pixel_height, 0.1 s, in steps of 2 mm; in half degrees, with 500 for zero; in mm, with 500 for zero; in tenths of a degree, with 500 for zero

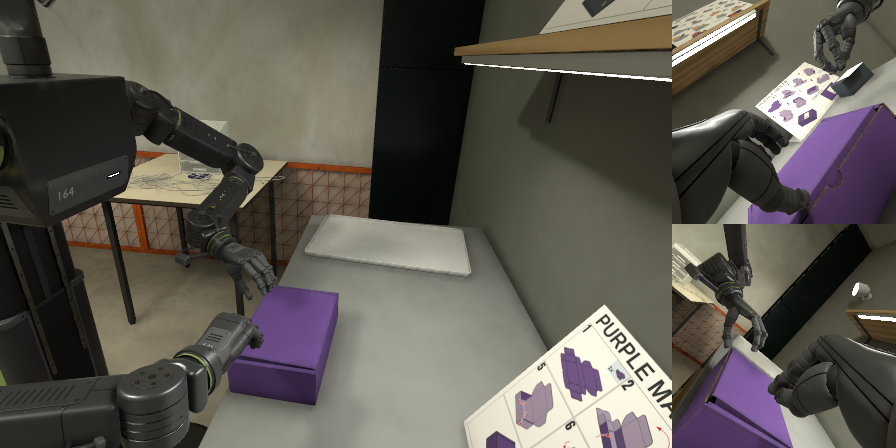R -140 421 478, 19 77 61, 22 -64 73, 0, tips 10 38 102, 19 39 104, 3 46 105, -11 42 102, -23 44 92. L -151 451 666, 48 81 -33, -64 58 50, 51, tips 12 -9 105, 18 -73 105, 4 -72 105, -11 -67 102, -22 -68 93. Base. Camera 1392, 1 40 92, 100 -3 0

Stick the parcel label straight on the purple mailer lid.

R238342485500500500501t502502499i500502500m500499499r500500500l500500500 L269277477511540510497t500496500i500500500m500500500r500505500l499494498 B500500500
